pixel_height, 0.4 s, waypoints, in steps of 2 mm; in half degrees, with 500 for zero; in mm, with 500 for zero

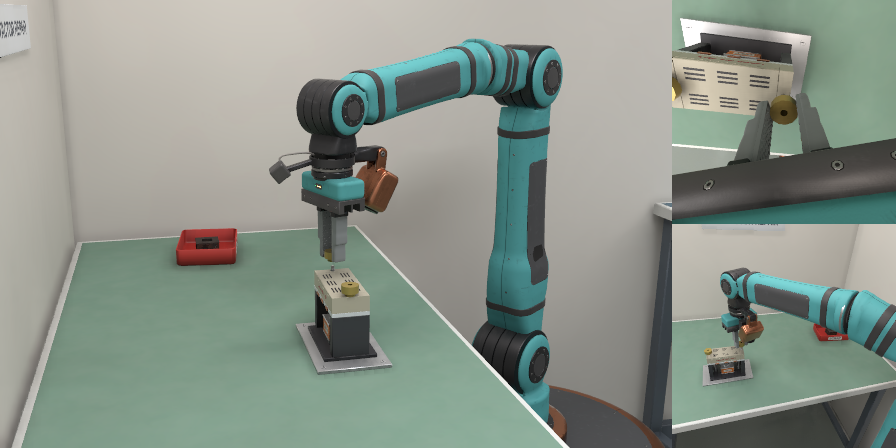R -7 363 1199, 0 100 0, -54 0 84, 25. Camera 1359, 0 26 97, 100 0 0

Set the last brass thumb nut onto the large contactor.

R332255494500500500475
